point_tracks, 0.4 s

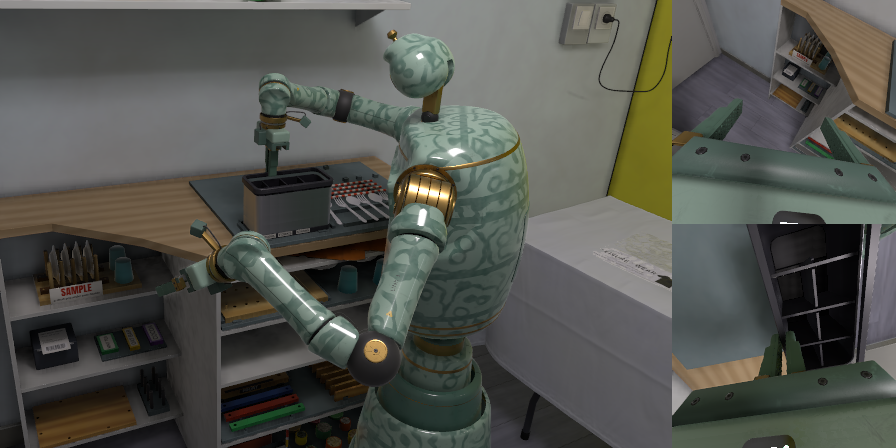R -170 -139 1763, -8 91 42, 47 40 -79, 8. L -301 111 1356, -68 26 69, 62 -30 73, 110. Base. Camera 782, 7 -91 -42
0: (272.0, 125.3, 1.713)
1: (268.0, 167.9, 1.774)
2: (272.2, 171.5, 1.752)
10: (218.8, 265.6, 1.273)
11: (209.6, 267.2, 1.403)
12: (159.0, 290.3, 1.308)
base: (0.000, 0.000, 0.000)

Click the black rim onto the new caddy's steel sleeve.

0: (271.7, 130.6, 1.719)
1: (268.4, 173.4, 1.777)
2: (271.4, 176.0, 1.761)
